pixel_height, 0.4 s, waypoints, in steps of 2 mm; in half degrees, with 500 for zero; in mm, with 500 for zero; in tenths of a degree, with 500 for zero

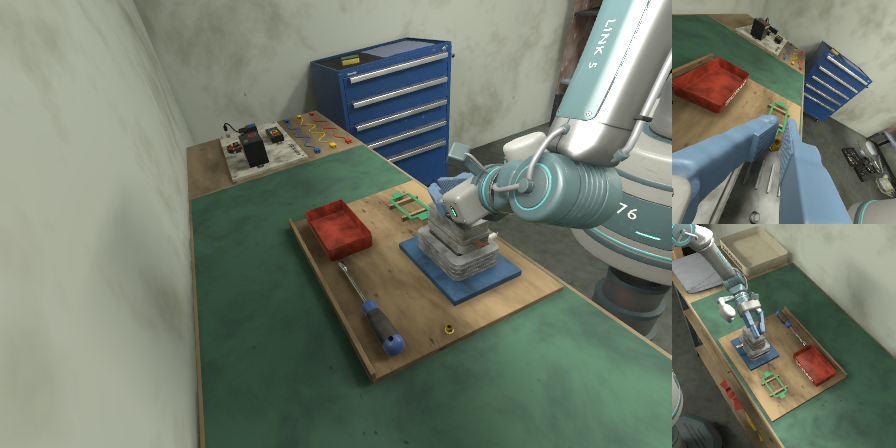R 141 321 524, -26 43 86, 89 -23 39, 9. Base. Camera 1317, -9 57 82, 99 16 0

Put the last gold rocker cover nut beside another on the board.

R445182507500499500497 B500500500
